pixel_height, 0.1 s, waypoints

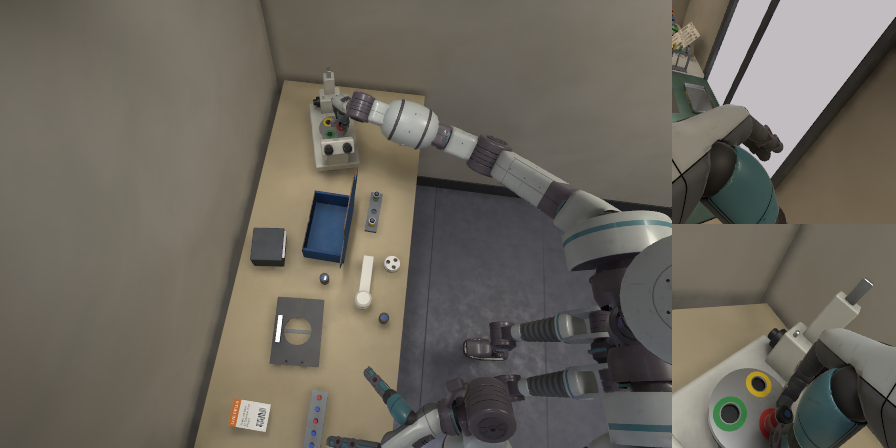R -3 1417 1003, -1 100 0, -37 -1 93, 8, tips 19 37 154, 25 75 155, 9 56 87. L 19 940 -3, -77 47 44, 49 -1 87, 119, tips 21 14 152, 30 -130 154, 6 -130 154. Base. Camera 1518, -2 92 38, 100 2 0

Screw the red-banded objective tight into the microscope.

R340121102499500500502t503498499i499504500m500500498 L353408578501499499500 B500500500
